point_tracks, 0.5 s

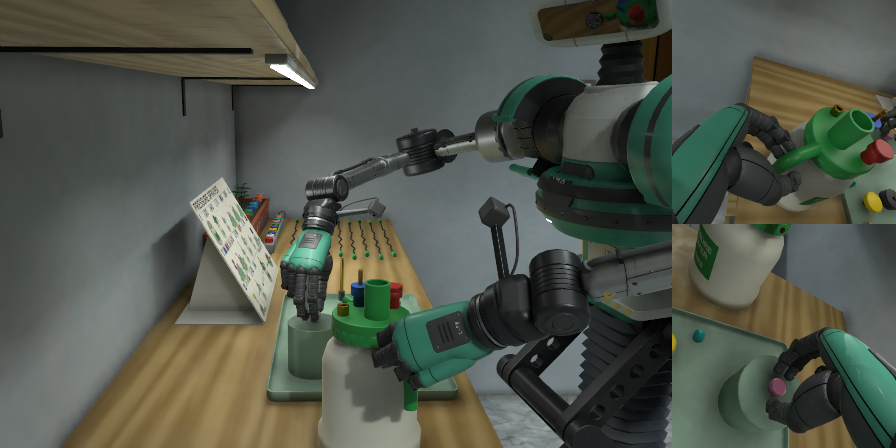R -37 149 1066, 0 98 21, -33 19 -92, 29, tips 15 25 124, 24 68 126, 6 69 126, -10 40 66, -21 39 60. L 89 150 737, -8 41 91, 96 -20 17, 21, tips 15 -29 124, 24 -65 125, 6 -65 125, -10 -41 66, -22 -40 59. Base. Camera 474, 1 -98 -20
0: (313.3, 241.4, 1.041)
1: (318.7, 303.7, 1.088)
2: (308.6, 312.7, 1.043)
3: (0.015, 0.025, 0.124)
4: (0.024, 0.068, 0.126)
5: (0.006, 0.069, 0.126)
6: (-0.010, 0.040, 0.066)
7: (-0.021, 0.039, 0.060)
10: (430.7, 321.5, 0.628)
11: (424.4, 343.1, 0.741)
12: (392.3, 351.1, 0.733)
13: (0.015, -0.029, 0.124)
14: (0.024, -0.065, 0.125)
15: (0.006, -0.065, 0.125)
16: (-0.010, -0.041, 0.066)
17: (-0.022, -0.040, 0.059)
base: (0.000, 0.000, 0.000)

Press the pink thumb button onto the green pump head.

0: (313.3, 243.2, 1.042)
1: (317.2, 306.5, 1.083)
2: (310.0, 313.0, 1.050)
3: (0.015, 0.032, 0.124)
4: (0.024, 0.062, 0.126)
5: (0.006, 0.061, 0.126)
10: (430.8, 321.5, 0.628)
11: (424.4, 343.1, 0.741)
12: (392.5, 351.1, 0.733)
13: (0.015, -0.028, 0.124)
16: (-0.010, -0.041, 0.065)
